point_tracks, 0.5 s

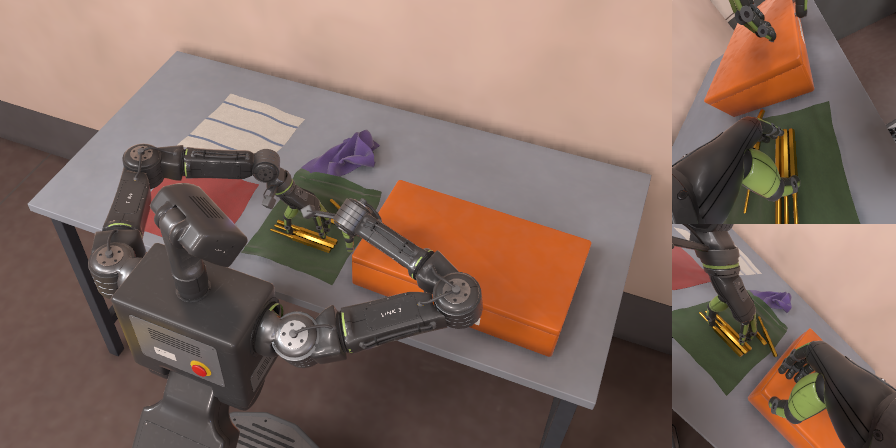R 40 37 1842, -1 67 75, 21 -73 65, 36, tips 15 21 124, 21 73 125, 4 72 126, -12 73 121, -27 75 109. L -89 18 2009, -11 71 70, -99 -11 -4, 73, tips 15 -17 125, 21 -104 125, 4 -106 125, -12 -107 122, -27 -78 109. Base. Camera 1562, -2 -67 -74
0: (353.1, 204.2, 1.753)
1: (349.4, 247.4, 1.824)
2: (354.0, 229.9, 1.861)
3: (0.015, 0.021, 0.124)
4: (0.021, 0.073, 0.125)
5: (0.004, 0.072, 0.126)
6: (-0.012, 0.073, 0.121)
7: (-0.027, 0.075, 0.109)
10: (304.8, 196.3, 1.925)
11: (283.3, 227.9, 2.007)
12: (318.8, 231.9, 2.011)
13: (0.015, -0.017, 0.125)
14: (0.021, -0.104, 0.125)
15: (0.004, -0.106, 0.125)
16: (-0.012, -0.107, 0.122)
17: (-0.027, -0.078, 0.109)
base: (0.000, 0.000, 0.000)

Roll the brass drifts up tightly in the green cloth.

0: (336.4, 202.7, 1.778)
1: (333.4, 245.2, 1.850)
2: (338.2, 228.1, 1.886)
5: (0.004, 0.072, 0.125)
7: (-0.027, 0.074, 0.109)
10: (280.9, 194.3, 1.924)
11: (267.8, 231.5, 1.998)
12: (295.1, 226.7, 2.014)
13: (0.015, -0.021, 0.125)
14: (0.021, -0.088, 0.125)
15: (0.004, -0.085, 0.125)
16: (-0.012, -0.087, 0.122)
17: (-0.028, -0.077, 0.109)
